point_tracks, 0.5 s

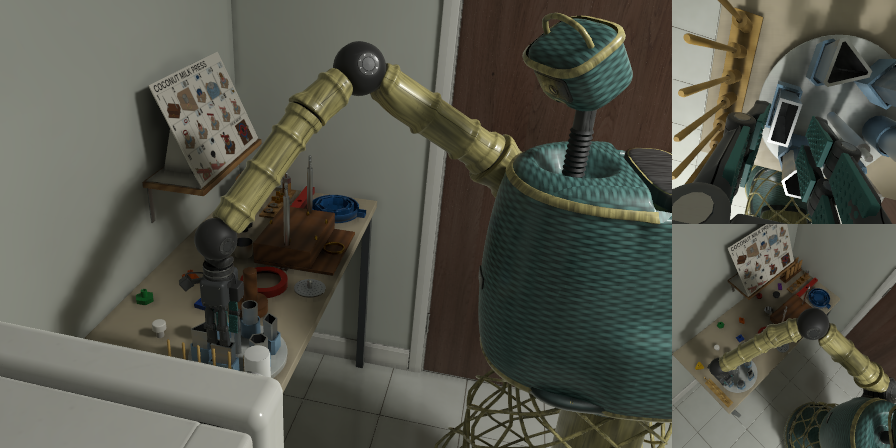R -250 235 1424, -2 89 46, 26 -44 86, 37. Camera 1005, 2 -89 -46
0: (218.6, 283.6, 1.369)
1: (216.8, 337.0, 1.400)
2: (227.5, 321.9, 1.449)

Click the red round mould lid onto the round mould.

0: (218.4, 269.8, 1.367)
1: (215.9, 324.4, 1.395)
2: (227.9, 308.0, 1.450)
